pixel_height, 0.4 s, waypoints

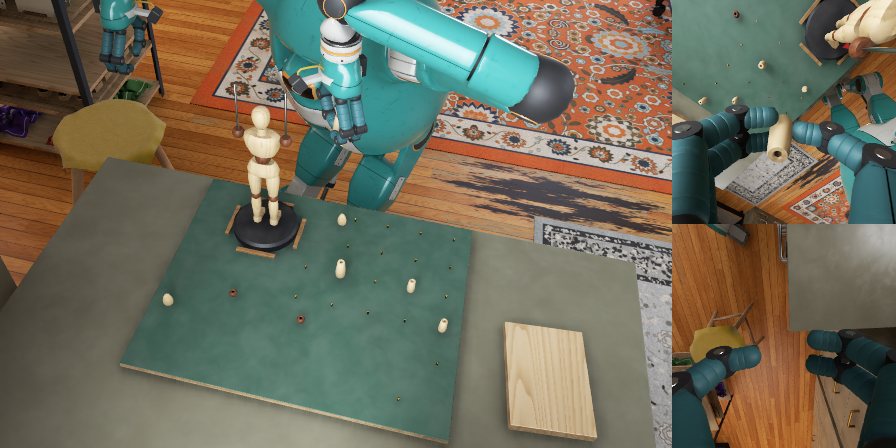R -358 734 1044, 0 100 -1, -21 -1 -98, 35, tips 0 -27 129, 12 26 131, -12 25 131. L 37 678 797, 2 100 -4, -43 4 90, 10, tips 0 14 129, 12 -13 130, -12 -13 131. Base. Camera 990, 4 75 66, 100 -5 0

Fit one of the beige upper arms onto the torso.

R130062256500500500499t500500500i500499500m500500500 L287081375499515499490t500497499i500503499m500503499 B500500500
